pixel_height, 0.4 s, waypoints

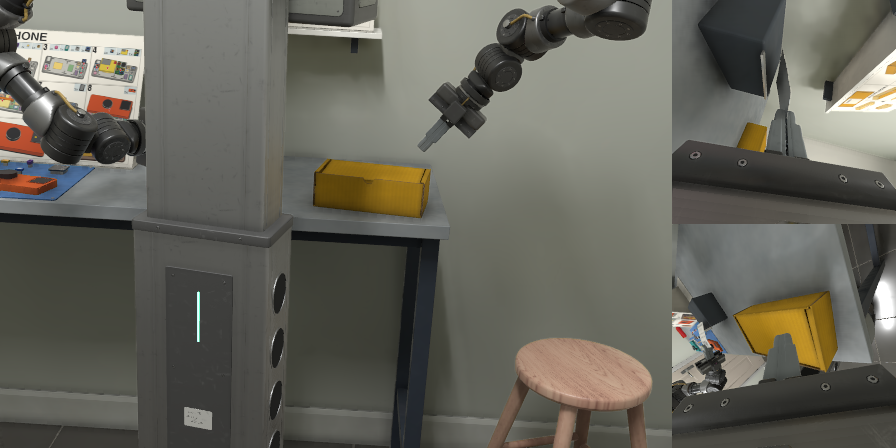R 199 367 1665, -60 79 12, 75 61 -24, 0. L -270 379 1679, 66 11 74, 7 -99 8, 0. Base. Camera 495, 2 31 95, 100 -5 0

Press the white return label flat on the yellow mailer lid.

R423144126500500500500 L266137128502510496499 B500500500
